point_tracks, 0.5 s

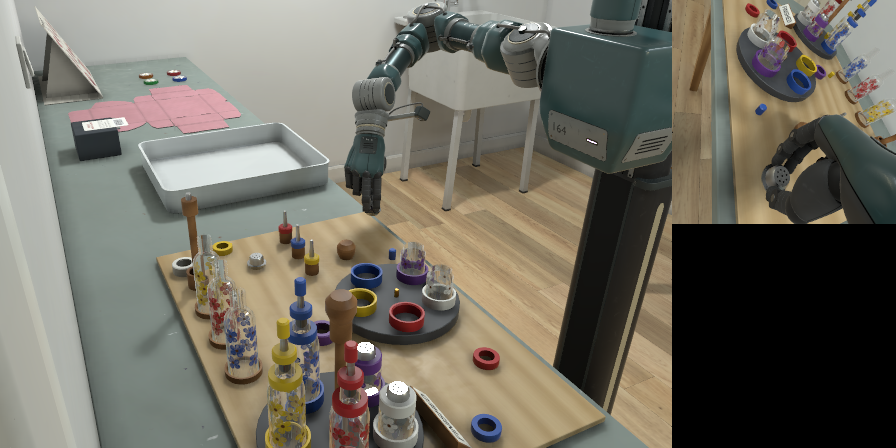R 75 -42 1255, 0 88 47, -16 46 -87, 20, tips 15 28 124, 24 63 125, 6 64 125, -10 40 61, -21 39 55. Base. Camera 621, 0 -88 -47
0: (373.4, 147.3, 1.199)
1: (372.5, 198.2, 1.273)
2: (370.3, 206.7, 1.238)
3: (0.015, 0.028, 0.124)
4: (0.024, 0.063, 0.125)
5: (0.006, 0.064, 0.125)
6: (-0.010, 0.040, 0.061)
7: (-0.021, 0.039, 0.055)
base: (0.000, 0.000, 0.000)

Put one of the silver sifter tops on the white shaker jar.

0: (397.6, 147.2, 1.086)
1: (394.9, 204.8, 1.153)
2: (393.8, 210.7, 1.131)
3: (0.016, 0.039, 0.122)
4: (0.023, 0.058, 0.124)
5: (0.006, 0.059, 0.123)
6: (-0.010, 0.041, 0.056)
7: (-0.021, 0.041, 0.051)
